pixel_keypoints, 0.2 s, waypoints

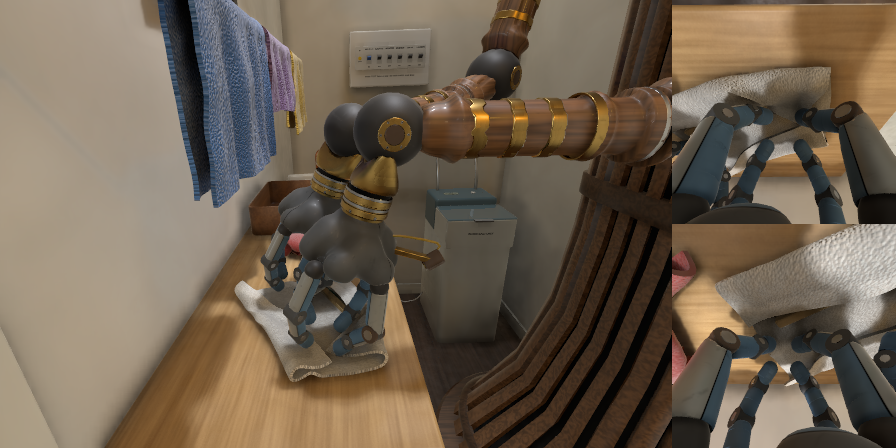R -81 102 612, -37 87 34, -66 1 -75, 34, tips 0 -28 177, 27 0 177, 0 26 177, -26 0 177. L -15 148 481, -27 90 35, 67 44 -60, 47, tips 0 33 179, 33 0 179, 0 -33 179, -33 0 179. Base. Camera 1202, -3 -93 -36

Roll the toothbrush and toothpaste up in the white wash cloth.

R482496504468579497451584511t500504499i494500497m500493497r507500497 L512546501505677498473631503t500501501i500500500m500500500r500500500 B500500500
